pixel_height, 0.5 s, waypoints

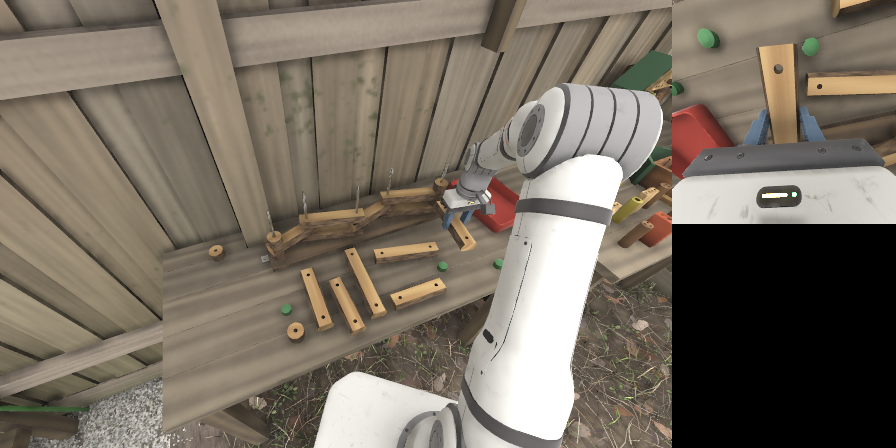R 345 615 556, 0 100 1, -98 0 -21, 43. Base. Head 16 48. Camera 714, 0 74 67, 100 0 0

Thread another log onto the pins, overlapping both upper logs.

R435204165499539500488 B500500500 E499500
